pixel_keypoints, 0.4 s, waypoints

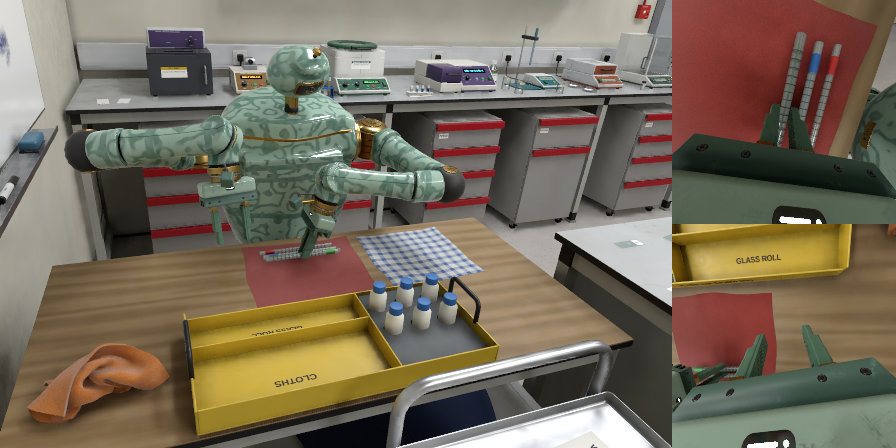R -219 26 1060, 8 97 23, -88 18 -44, 49. L -82 72 1283, -37 87 32, -33 -44 83, 13. Base. Camera 1462, 5 -90 -44

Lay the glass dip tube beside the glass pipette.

R390434500 L484482502466539500468547505
